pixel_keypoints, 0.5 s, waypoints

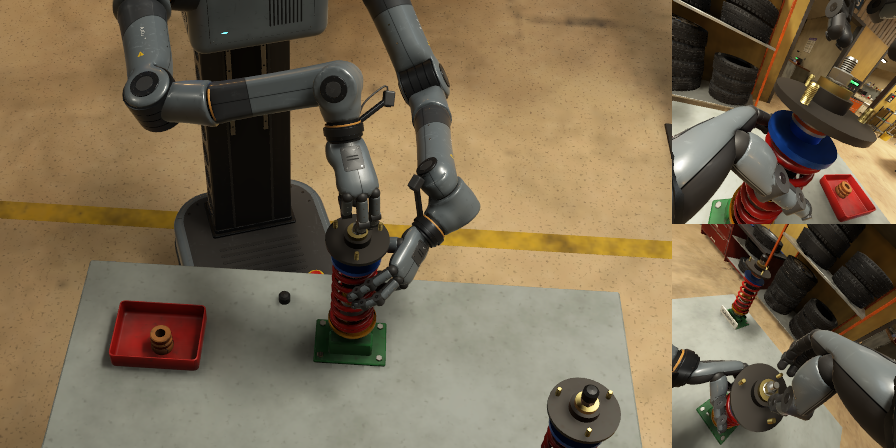R 40 -21 1752, -3 64 77, 27 74 -61, 37, tips 17 20 124, 26 74 125, 6 74 125, -13 40 66. L 36 89 1876, -90 29 34, 0 -76 65, 96, tips 17 13 122, 29 -107 123, 6 -107 125, -13 -40 67. Base. Camera 1725, 3 -64 -77

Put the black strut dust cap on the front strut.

R524397497515452497526490497t500499500i500500500m500500500r500500500 L580544500t500500500i500500500m500499499r500500500
